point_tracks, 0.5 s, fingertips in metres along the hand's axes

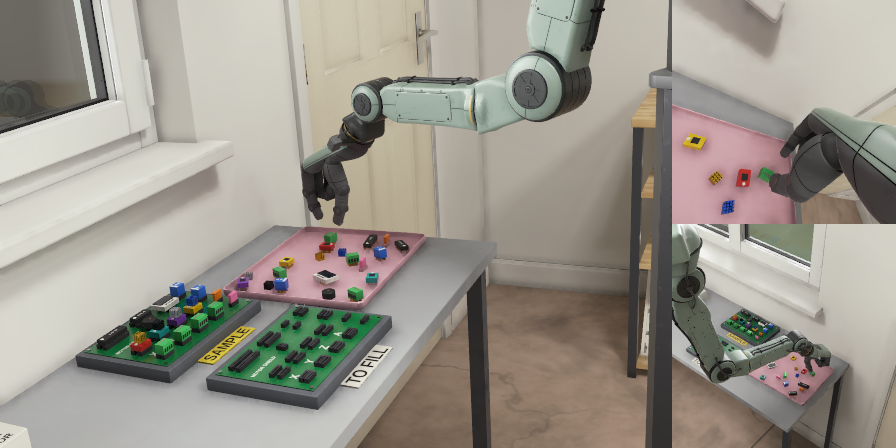R -16 -20 1665, 6 94 34, -70 -20 68, 18, tips 19 30 148, 20 81 150, 8 52 90, -13 49 79. Camera 576, -9 -94 -32
0: (322.7, 152.0, 1.624)
1: (333.8, 214.5, 1.653)
2: (320.1, 210.7, 1.678)
3 thumb: (0.019, 0.030, 0.148)
4 index: (0.020, 0.081, 0.150)
5 middle: (0.008, 0.052, 0.090)
6 ring: (-0.013, 0.049, 0.079)

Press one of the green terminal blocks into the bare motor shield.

0: (324.8, 162.4, 1.623)
1: (335.8, 224.8, 1.651)
2: (322.1, 220.8, 1.677)
3 thumb: (0.020, 0.030, 0.148)
4 index: (0.019, 0.082, 0.150)
6 ring: (-0.013, 0.049, 0.080)
